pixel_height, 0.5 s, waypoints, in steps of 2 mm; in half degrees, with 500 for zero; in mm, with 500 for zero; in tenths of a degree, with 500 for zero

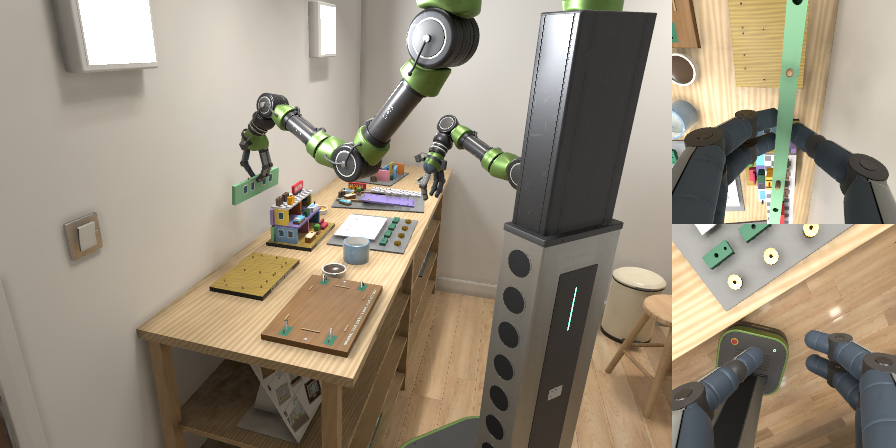R 335 493 1598, -4 100 7, 70 -2 71, 36, tips 0 -27 146, 12 26 147, -12 26 147. L -254 394 1469, 0 100 0, -92 0 39, 6, tips 0 12 144, 12 -11 146, -12 -11 146. Base. Camera 1537, 0 35 93, 100 0 0

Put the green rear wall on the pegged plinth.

R429193522500500500501t500499501i500500500m500500500 L256175572500500500494t500480490i500521490m500521490 B475524500
